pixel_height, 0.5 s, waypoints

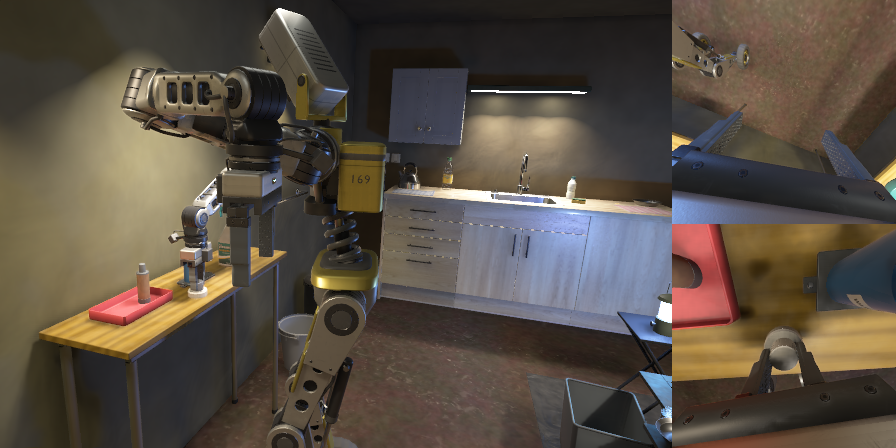R -405 480 1222, 0 100 0, 15 0 99, 33. L -99 174 531, 0 100 0, -8 0 -100, 110. Base. Camera 517, 1 22 98, 100 -4 0

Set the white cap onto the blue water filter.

R196264097500499500468 B500500500
